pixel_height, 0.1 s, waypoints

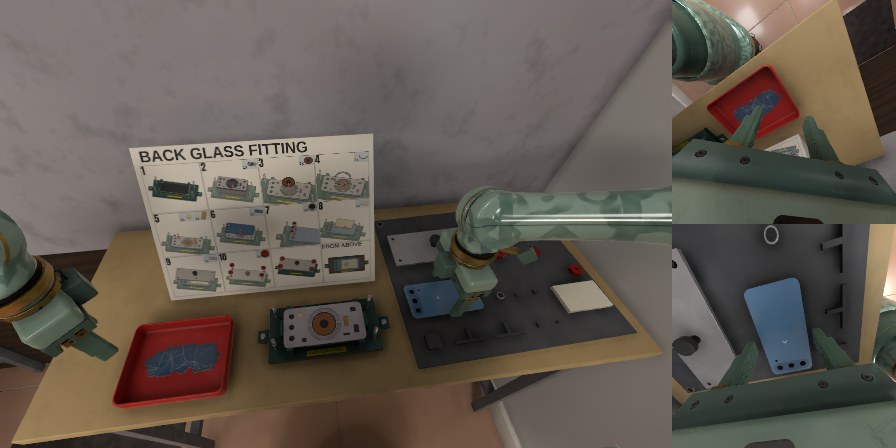R 217 505 273, -1 100 -1, 14 -1 -99, 77. L -347 419 153, 0 100 -1, -79 1 62, 56. Base. Head -7 49. Camera 547, 0 75 66, 100 0 0

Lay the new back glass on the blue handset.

R446289041501500500500 L095335128 B500500500 E501499
